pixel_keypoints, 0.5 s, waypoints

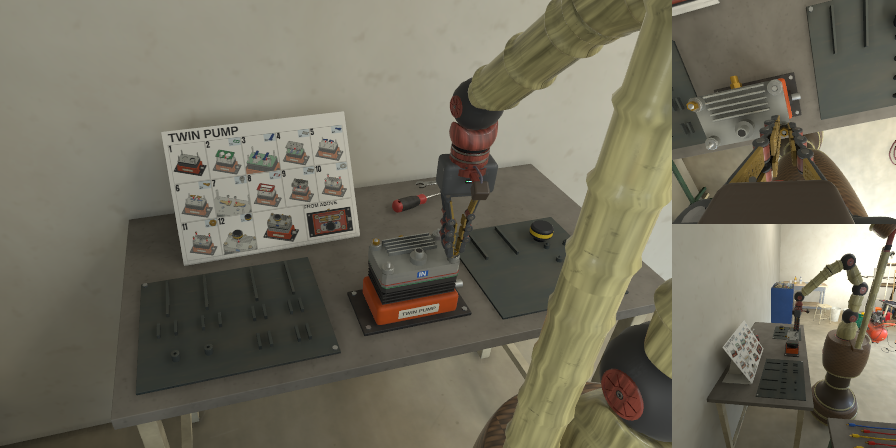R 224 35 992, 0 81 59, 100 -6 8, 12. Base. Camera 1582, 0 -81 -59

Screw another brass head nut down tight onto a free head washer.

R630447496616523507625533486 B500500500
